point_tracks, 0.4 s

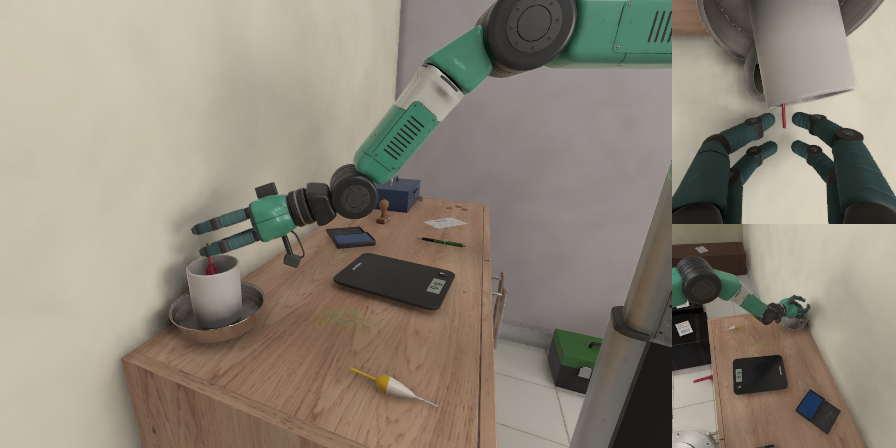R -211 23 541, -95 30 9, -5 14 -99, 18, tips 18 -17 146, 18 17 147, -18 16 146, -18 -16 146. Camera 337, 1 -95 -31
0: (275.1, 214.9, 0.530)
1: (212.6, 234.9, 0.560)
2: (202.6, 239.0, 0.522)
3: (0.018, -0.017, 0.146)
4: (0.018, 0.017, 0.147)
5: (-0.018, 0.016, 0.146)
6: (-0.018, -0.016, 0.146)

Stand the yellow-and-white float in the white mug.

0: (295.2, 196.6, 0.514)
1: (234.8, 226.6, 0.549)
2: (225.3, 229.9, 0.512)
3: (0.018, -0.018, 0.146)
